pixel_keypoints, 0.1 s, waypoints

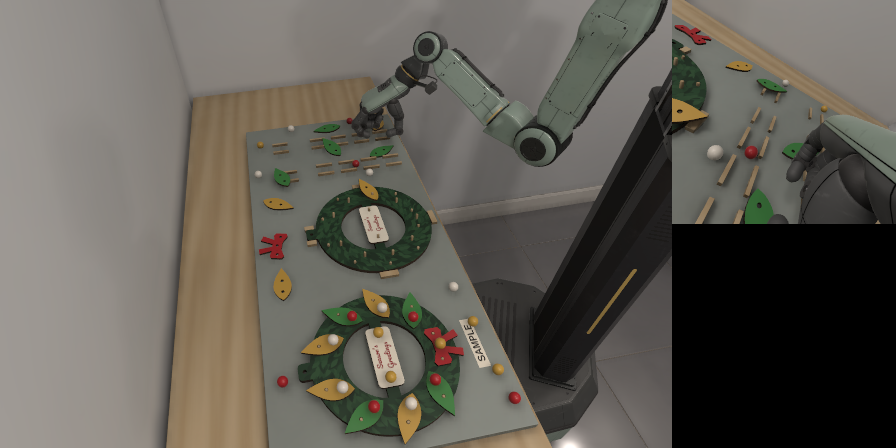R 115 -237 1209, 3 74 67, -100 5 0, 24, tips 23 26 129, 22 86 130, 8 53 89, -14 48 80. Base. Camera 1636, -3 -69 -72

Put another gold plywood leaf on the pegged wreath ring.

R545280558552342549537340556t500500500i500500500m500500500r500500500 B500500500
